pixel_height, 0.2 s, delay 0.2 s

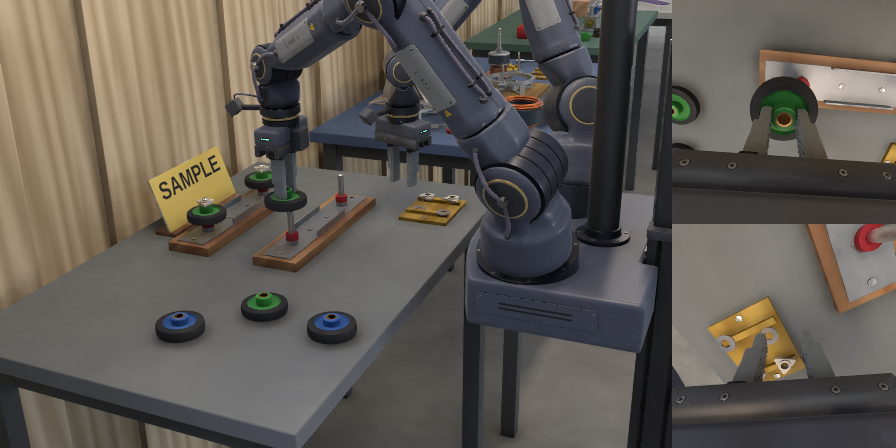R 110 580 1655, 0 100 0, -68 0 74, 36. L -111 518 1444, 0 100 0, 43 0 90, 25. Base. Camera 657, -2 38 93, 100 4 0

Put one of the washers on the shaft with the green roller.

R416187054500466500500 L288183136500500500475
